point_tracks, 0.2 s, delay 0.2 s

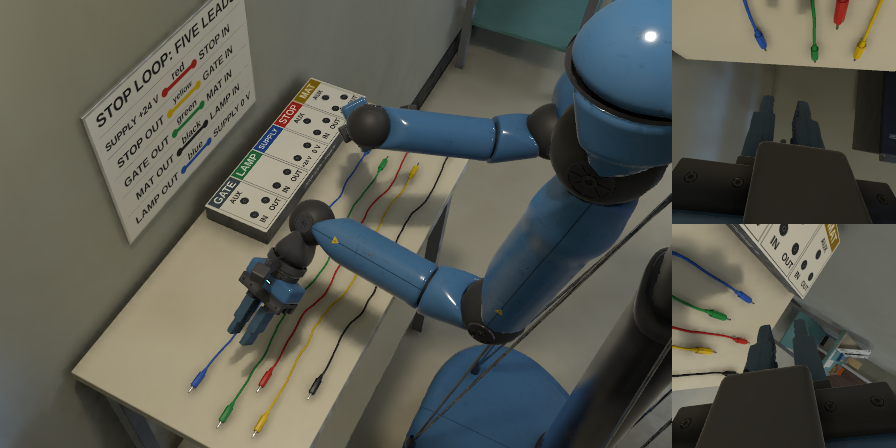R 46 -205 1423, -5 -17 98, -46 -87 -17, 21. L -156 182 1167, -53 82 20, 71 56 -43, 21. Base. Camera 1156, 1 -62 -79
0: (363.0, 124.1, 1.305)
1: (362.0, 131.5, 1.426)
2: (353.1, 113.7, 1.419)
10: (278.5, 273.4, 1.143)
11: (249.7, 338.9, 1.158)
12: (233.9, 323.7, 1.176)
base: (0.000, 0.000, 0.000)

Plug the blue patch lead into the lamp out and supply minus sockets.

0: (346.8, 127.4, 1.351)
1: (366.6, 132.4, 1.464)
2: (350.6, 122.0, 1.469)
10: (243.6, 267.1, 1.164)
11: (224.2, 335.6, 1.174)
12: (205.8, 323.6, 1.188)
